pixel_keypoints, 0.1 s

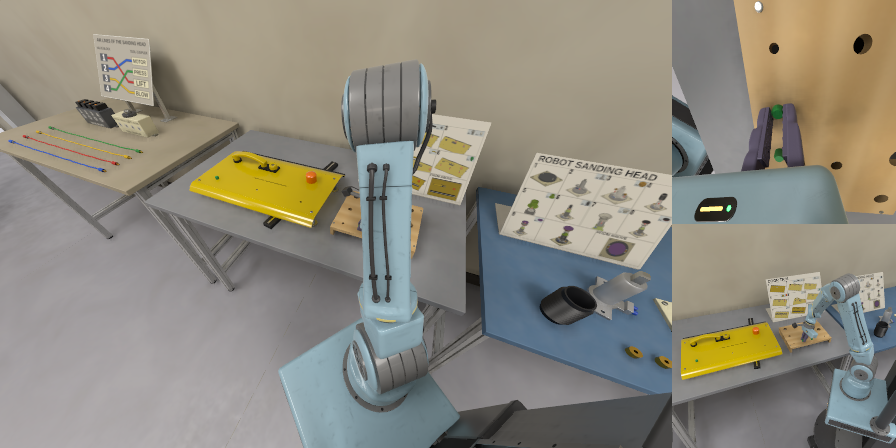R 84 -2 740, -33 60 73, 20 -71 67, 12. Head -30 47. Camera 595, 0 -68 -73

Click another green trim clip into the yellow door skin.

R541457490524499495525492487
